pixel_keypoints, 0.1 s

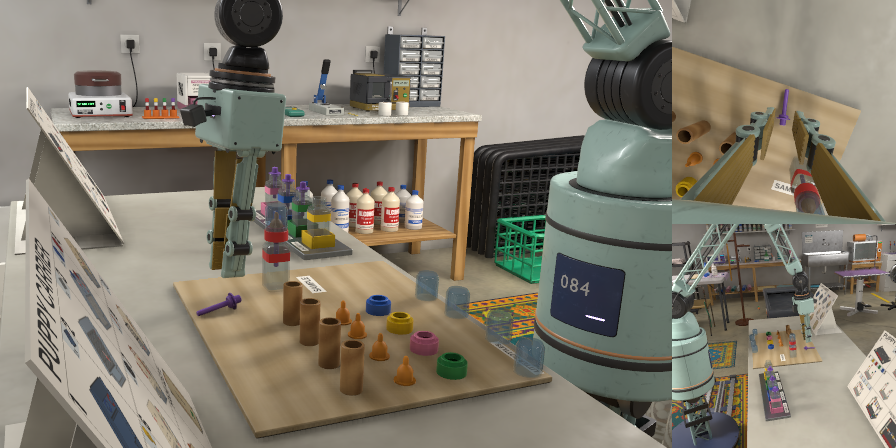R -155 46 1046, -11 97 21, -54 -24 81, 30. Base. Camera 418, 3 -96 -26

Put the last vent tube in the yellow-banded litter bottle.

R401427502402555502388541502 B500500500
